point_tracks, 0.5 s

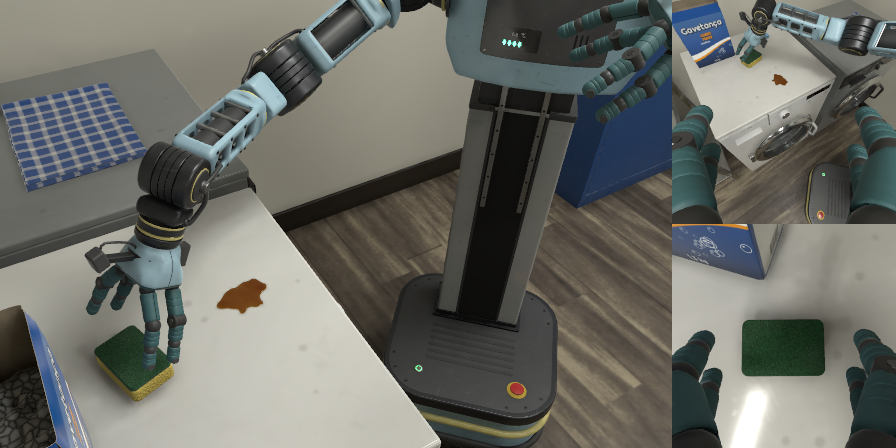R -267 138 833, -33 89 31, -73 -45 51, 112, tips 19 -64 131, 19 65 131, -19 65 131, -19 -65 131. L 282 -174 710, -81 40 43, 6 -67 74, 112, tips 19 66 131, 19 -66 131, -19 -66 131, -19 66 131. Camera 1579, 0 -75 -66
0: (153.9, 247.4, 0.796)
1: (161.4, 355.4, 0.800)
2: (104.5, 302.1, 0.867)
3: (0.019, -0.064, 0.131)
4: (0.019, 0.065, 0.131)
5: (-0.019, 0.065, 0.131)
6: (-0.019, -0.065, 0.131)
10: (699.4, 9.5, 0.659)
11: (573.5, 40.8, 0.759)
12: (601.1, 98.7, 0.662)
13: (0.019, 0.066, 0.131)
14: (0.019, -0.066, 0.131)
15: (-0.019, -0.066, 0.131)
16: (-0.019, 0.066, 0.131)

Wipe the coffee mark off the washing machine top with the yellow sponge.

0: (156.1, 276.3, 0.821)
1: (161.7, 379.4, 0.826)
2: (109.0, 328.5, 0.890)
3: (0.019, -0.061, 0.132)
4: (0.019, 0.062, 0.132)
5: (-0.019, 0.062, 0.132)
6: (-0.019, -0.062, 0.132)
10: (699.6, 9.9, 0.658)
11: (573.6, 41.1, 0.759)
12: (601.2, 99.0, 0.661)
